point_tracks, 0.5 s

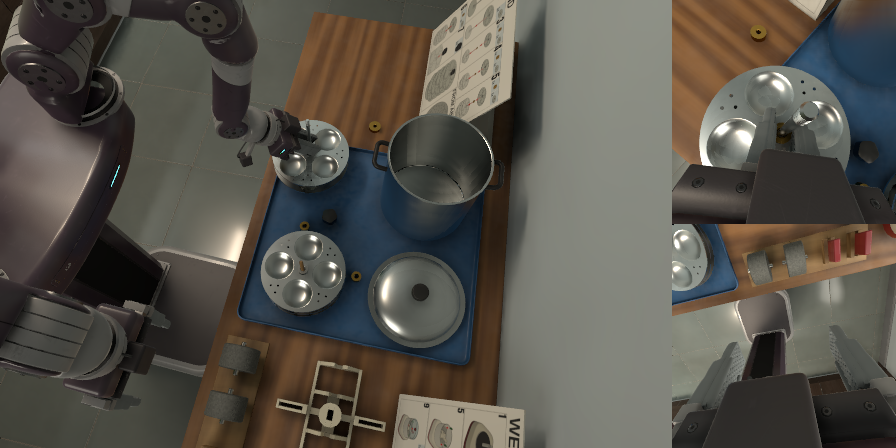R -263 185 606, 0 39 92, -24 89 -38, 94. L -55 -182 1015, 65 9 75, 31 87 -37, 19. Base. Camera 971, 0 -39 -92
0: (98.9, 347.0, 0.496)
1: (158.4, 317.7, 0.628)
2: (124.6, 402.2, 0.585)
10: (270.8, 130.4, 0.924)
11: (313.2, 150.5, 1.008)
12: (308.3, 136.5, 1.022)
base: (0.000, 0.000, 0.000)

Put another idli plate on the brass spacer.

0: (98.8, 347.4, 0.496)
1: (158.3, 318.0, 0.628)
2: (124.5, 402.5, 0.585)
10: (270.6, 130.7, 0.924)
11: (313.7, 153.2, 1.005)
12: (307.1, 134.7, 1.025)
